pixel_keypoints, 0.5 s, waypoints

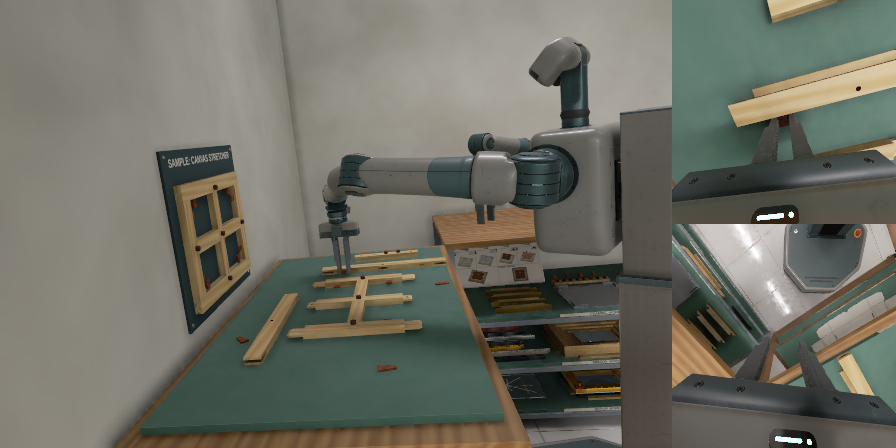R 521 -18 1701, 12 98 17, -75 20 -63, 52. L 28 156 1652, 12 98 14, 97 -9 -25, 19. Base. Camera 1314, -12 -98 -17

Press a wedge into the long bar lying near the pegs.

R646440501654488501642494501 L503516497515567498500568500 B500500499
